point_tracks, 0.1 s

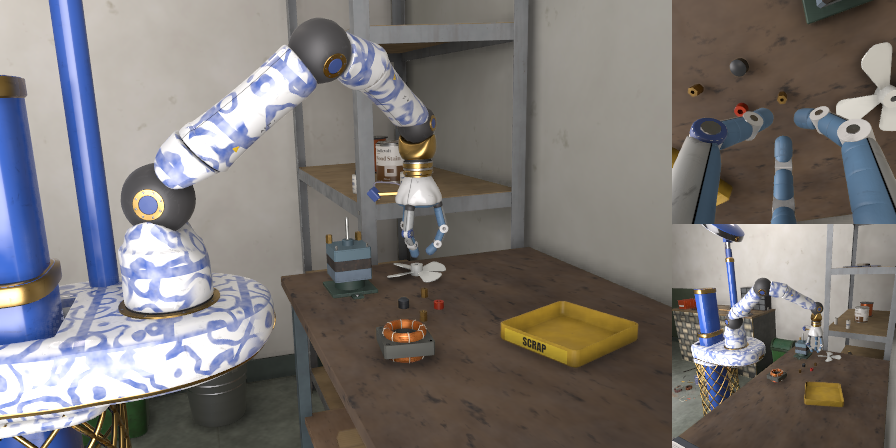R 171 49 1216, 5 98 19, 56 -19 81, 24, tips 0 -20 147, 17 10 147, -17 10 147. Base. Camera 420, -5 -98 -21
0: (417.3, 188.8, 1.193)
1: (413.8, 249.3, 1.199)
2: (423.3, 244.6, 1.234)
3: (0.000, -0.020, 0.147)
4: (0.017, 0.010, 0.147)
5: (-0.017, 0.010, 0.147)
base: (0.000, 0.000, 0.000)

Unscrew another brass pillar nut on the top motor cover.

0: (406.8, 173.8, 1.214)
1: (398.5, 232.8, 1.221)
2: (415.0, 230.7, 1.243)
4: (0.018, 0.010, 0.147)
5: (-0.017, 0.009, 0.147)
